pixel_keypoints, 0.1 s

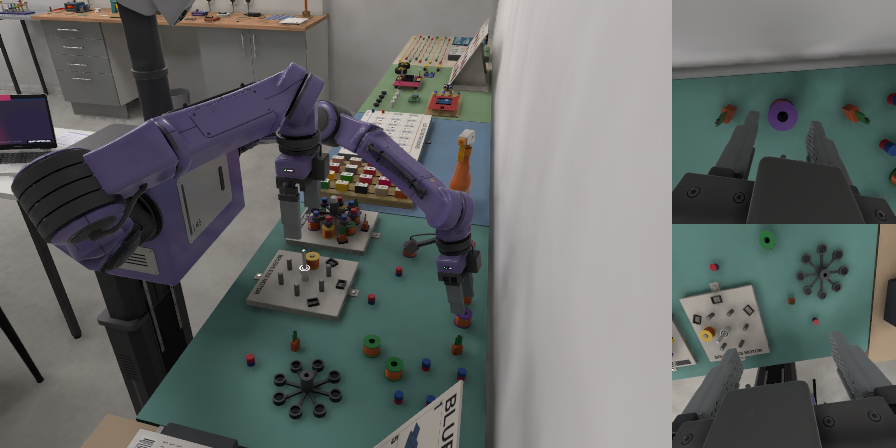R -57 -15 826, 1 85 53, -26 51 -82, 94. L 264 158 1008, 23 89 40, -50 46 -73, 51. Base. Camera 732, -1 -85 -53

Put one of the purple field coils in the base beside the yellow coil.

R463389500 L621547504624636503634606502 B500500500
